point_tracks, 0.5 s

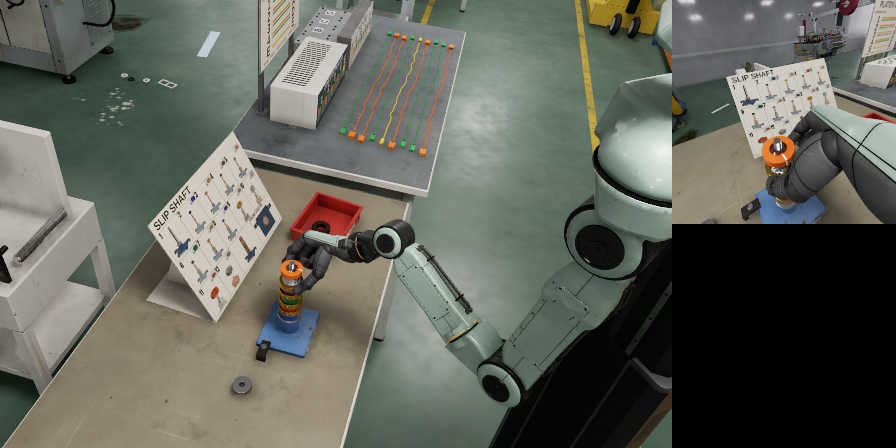R -97 119 1340, -63 74 24, -48 -61 63, 31, tips 21 21 149, 19 88 150, 8 54 76, -14 51 68. Base. Camera 1967, 8 -75 -66
0: (325.1, 237.0, 1.311)
1: (296.8, 284.0, 1.324)
2: (286.9, 268.8, 1.356)
3: (0.021, 0.021, 0.149)
4: (0.019, 0.088, 0.150)
5: (0.008, 0.054, 0.076)
6: (-0.014, 0.051, 0.068)
base: (0.000, 0.000, 0.000)

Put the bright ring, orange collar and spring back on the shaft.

0: (325.0, 237.2, 1.312)
1: (297.1, 284.9, 1.324)
2: (286.7, 268.9, 1.358)
3: (0.021, 0.018, 0.149)
4: (0.019, 0.090, 0.150)
6: (-0.013, 0.051, 0.068)
